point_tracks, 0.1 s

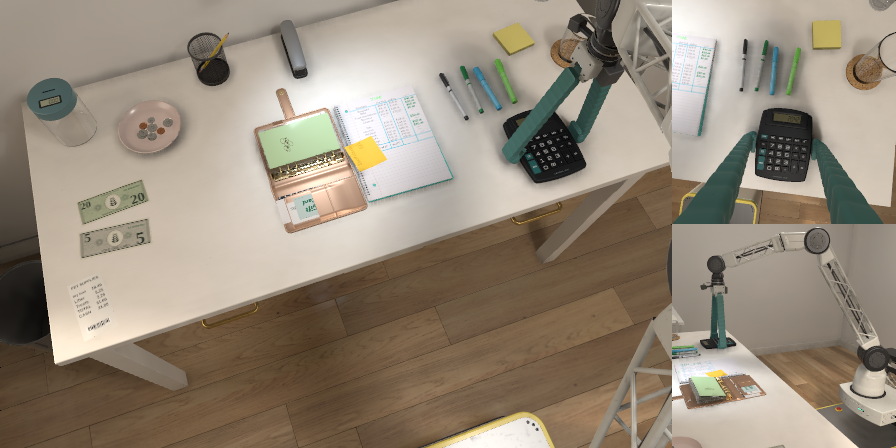R 478 -187 1229, 1 40 92, 94 -30 12, 140. Camera 1081, -1 -40 -92
0: (564.2, 109.8, 1.119)
1: (512.5, 151.1, 1.219)
2: (575.4, 131.1, 1.239)

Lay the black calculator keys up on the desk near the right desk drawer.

0: (563.5, 110.6, 1.121)
1: (513.6, 151.3, 1.222)
2: (573.2, 132.3, 1.241)
